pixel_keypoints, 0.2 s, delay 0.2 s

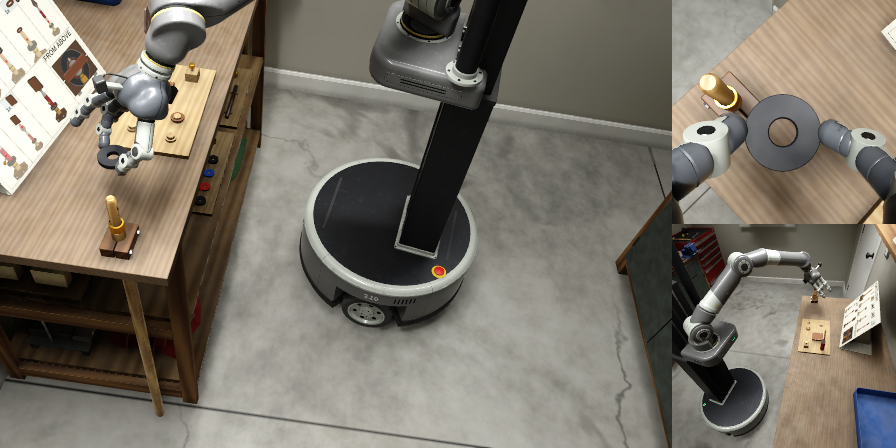R -410 -135 1191, -53 73 43, -60 -68 43, 50, tips 0 -38 175, 30 95 176, 0 35 178, -30 94 176. Base. Camera 1914, 12 -62 -77

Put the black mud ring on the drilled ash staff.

R306361458281451465272418464t500506499i500500500m500490498r500500500 B500500500
